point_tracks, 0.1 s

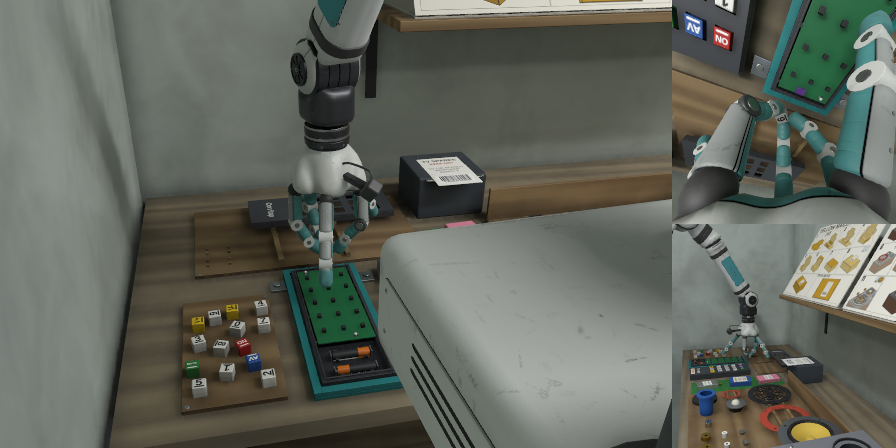R -10 26 875, 1 89 46, -94 -15 30, 13, tips 0 -14 146, 103 -34 137, 9 11 146, -10 12 146, -104 -34 136. Base. Camera 1289, 0 -89 -46
0: (326.4, 163.3, 0.820)
1: (338.7, 243.3, 0.870)
2: (316.8, 239.7, 0.880)
3: (0.000, -0.014, 0.146)
4: (0.103, -0.034, 0.137)
5: (0.009, 0.011, 0.146)
6: (-0.010, 0.012, 0.146)
7: (-0.104, -0.034, 0.136)
base: (0.000, 0.000, 0.000)

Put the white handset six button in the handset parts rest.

0: (320.6, 161.3, 0.849)
1: (327.9, 238.5, 0.901)
2: (316.2, 235.2, 0.910)
3: (0.000, -0.013, 0.145)
4: (0.104, -0.033, 0.136)
5: (0.008, 0.010, 0.146)
6: (-0.007, 0.010, 0.145)
